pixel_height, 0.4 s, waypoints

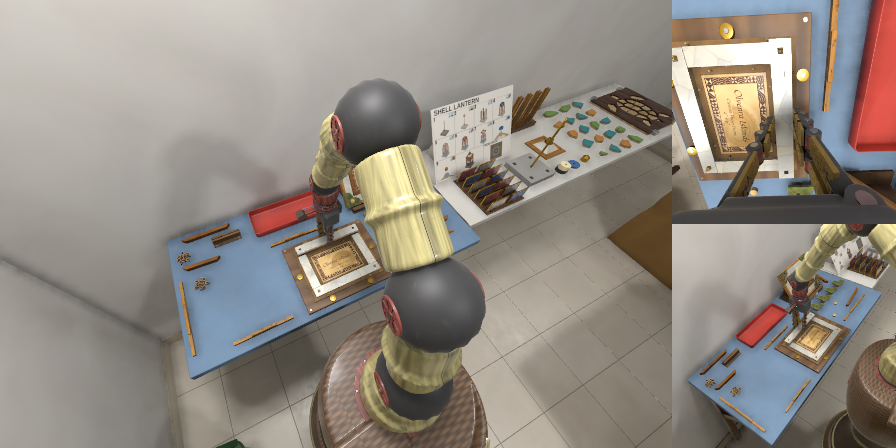R -29 839 545, 0 100 0, -44 0 90, 28. Base. Camera 899, 0 81 58, 100 0 0

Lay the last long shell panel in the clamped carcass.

R326237052500500500472 B500500500
